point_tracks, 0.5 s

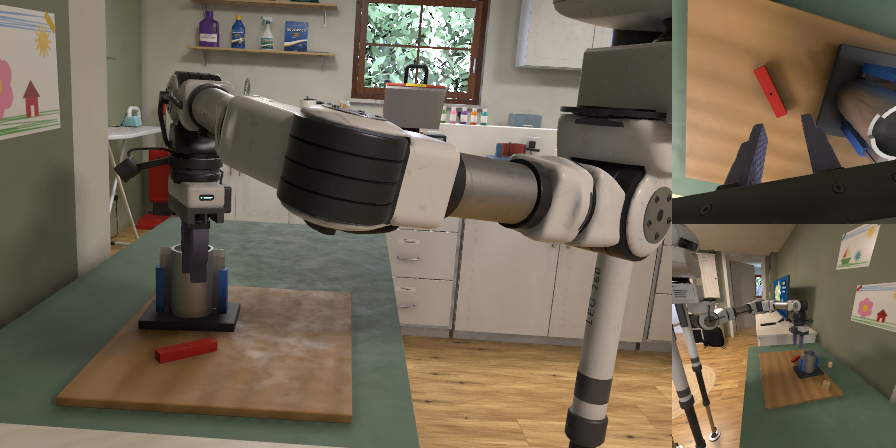R -190 60 841, -6 98 21, -44 -21 87, 36. Base. Camera 372, 5 -98 -21
0: (194.3, 178.8, 0.816)
1: (198.3, 273.4, 0.816)
2: (188.0, 262.0, 0.865)
base: (0.000, 0.000, 0.000)

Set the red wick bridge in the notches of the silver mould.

0: (187.4, 234.8, 0.810)
1: (195.6, 329.5, 0.814)
2: (178.0, 315.8, 0.857)
